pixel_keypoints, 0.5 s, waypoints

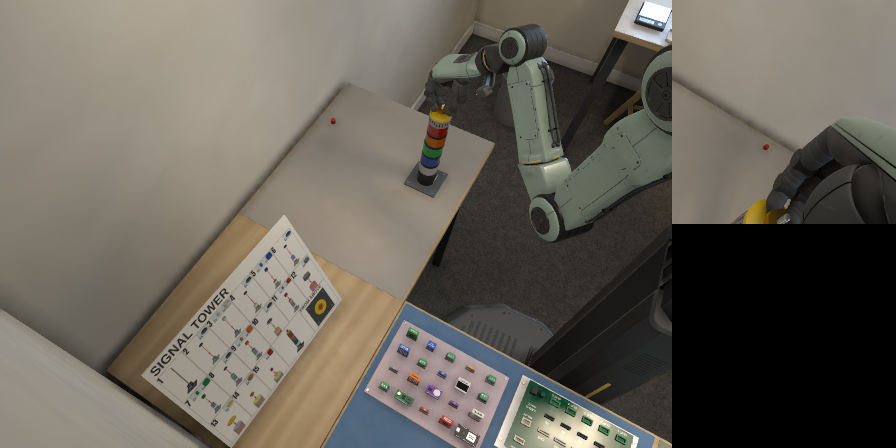R 258 -282 1208, 1 53 85, -77 -54 35, 14, tips 18 40 148, 30 73 149, 7 73 149, -13 49 74. Base. Camera 1178, -1 -52 -85

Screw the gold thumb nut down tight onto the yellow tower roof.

R615265500609328501603320499t506540481i497482493m500481491r500502495 B500500500
